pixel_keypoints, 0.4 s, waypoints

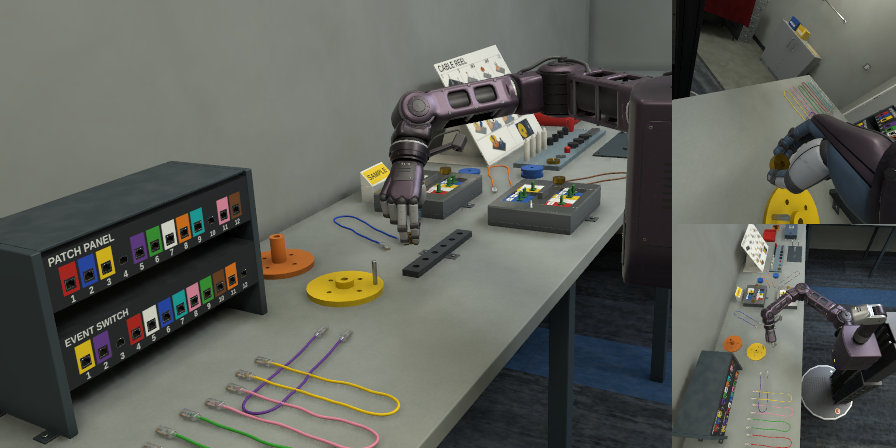R 123 17 1237, 8 94 32, -31 33 -89, 18, tips 13 22 104, 20 51 105, 5 54 105, -8 36 47, -18 35 43. Base. Camera 529, -8 -95 -32

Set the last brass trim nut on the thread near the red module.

R572407500577511495574518506t500515496i499493498m500492497r500500500l500500500 B494397443
